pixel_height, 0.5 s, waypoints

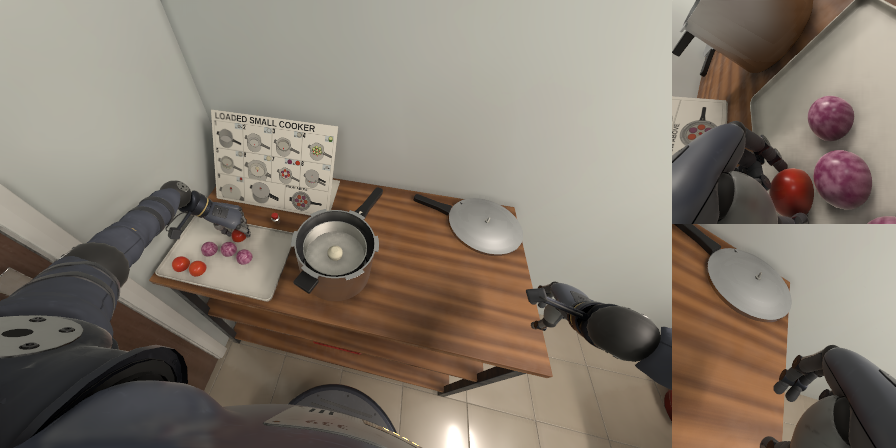R 451 595 204, 0 100 -1, 51 1 86, 42, tips 14 18 124, 24 75 126, 7 76 125, -10 40 66, -21 39 59. L -317 707 498, 1 99 17, -100 0 7, 28, tips 15 -17 125, 15 -77 126, 7 -43 74, -10 -40 66, -21 -39 60. Base. Camera 727, 0 80 61, 100 0 0

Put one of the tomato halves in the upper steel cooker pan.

R537312132500500500499t500500500i500500500m500499500r500500500l500500500 L237233018501500499481t500492499i501511499m500500499r500500500l500500499 B500500500
